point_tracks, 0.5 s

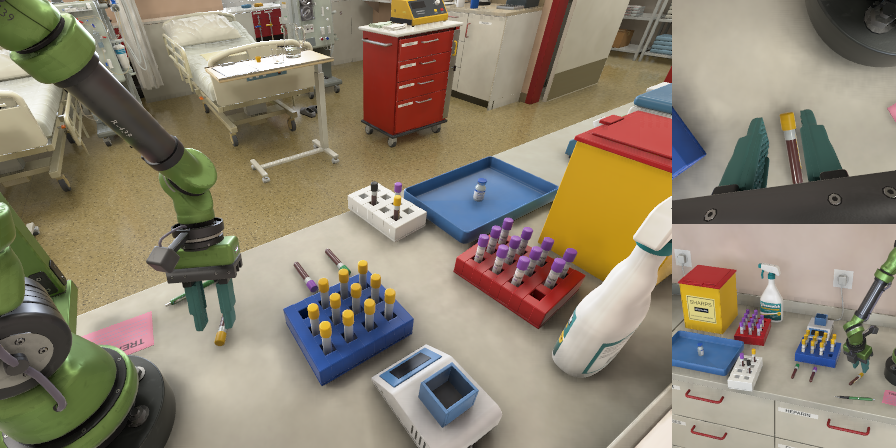R -184 144 529, 7 96 27, -100 8 -3, 32. Camera 477, -5 -79 -61
0: (200.5, 243.1, 0.497)
1: (231.5, 315.8, 0.530)
2: (197.3, 319.0, 0.529)

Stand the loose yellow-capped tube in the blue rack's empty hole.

0: (200.5, 245.2, 0.499)
1: (231.1, 318.3, 0.530)
2: (197.1, 321.2, 0.529)
